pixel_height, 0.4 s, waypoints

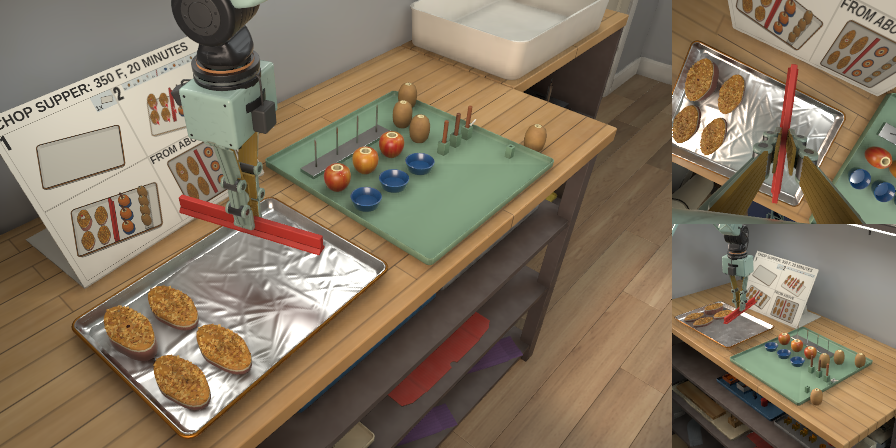R -149 608 744, 0 100 1, 40 -1 91, 10. Camera 728, -1 65 76, 100 1 0

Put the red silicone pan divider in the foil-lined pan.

R218266097499533500496
